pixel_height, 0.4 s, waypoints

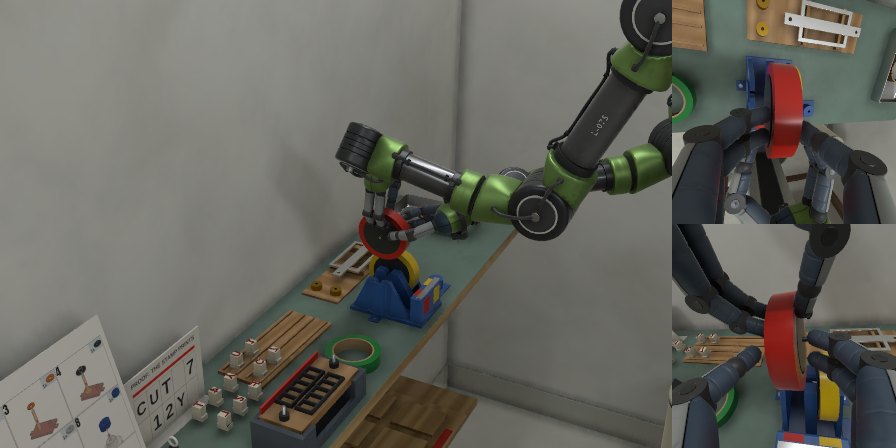R 112 874 1699, -87 38 30, 35 6 93, 43, tips 0 -30 145, 12 30 147, -12 30 147. L 84 846 1712, 8 96 28, 48 -28 83, 22, tips 0 19 144, 12 -20 147, -12 -20 146. Base. Camera 1074, -1 45 89, 100 2 0

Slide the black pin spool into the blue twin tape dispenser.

R419221217500500500501t500499500i500500500m500500500 L384218217497500501485t500487495i500513496m500511496 B500500500
